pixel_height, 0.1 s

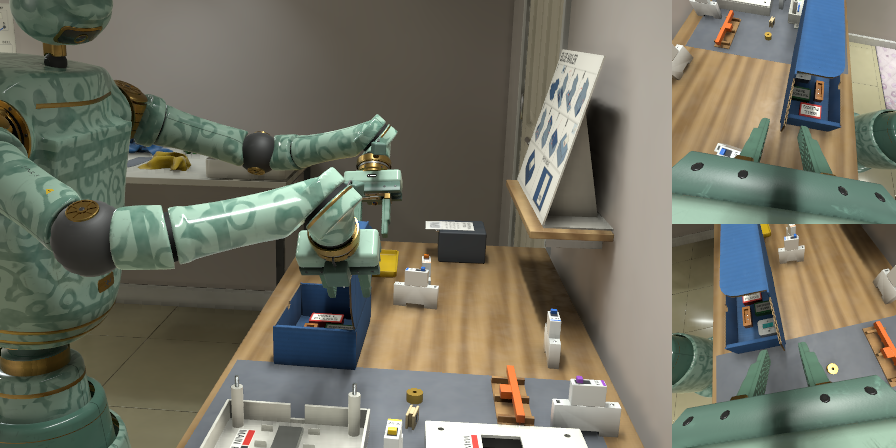R 22 372 1053, 16 76 63, 98 -7 -16, 40. L 70 371 1379, -5 77 -64, -98 7 16, 40. Base. Camera 533, 0 25 97, 100 -1 0

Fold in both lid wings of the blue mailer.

R348287161500500500500 L370230161 B500500500
